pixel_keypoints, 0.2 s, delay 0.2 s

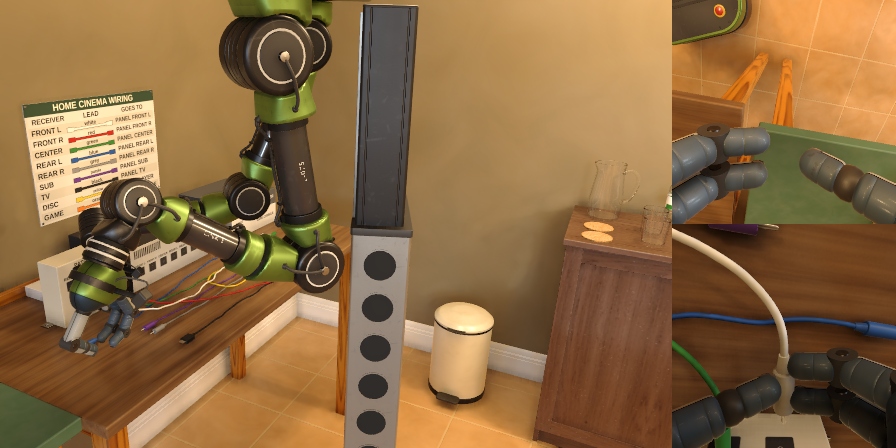R -557 207 1394, -16 95 27, -21 24 -95, 4, tips 0 -10 126, 12 11 130, -12 10 130. L -365 194 876, -14 91 39, -36 32 -88, 18, tips 0 18 129, 12 -17 131, -12 -17 131. Base. Camera 726, 3 -94 -33

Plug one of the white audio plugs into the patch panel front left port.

R259563507261628506255631511t500514492i500484490m500485491 L263584500255695498275675502t500500500i500500500m500500500 B500500500
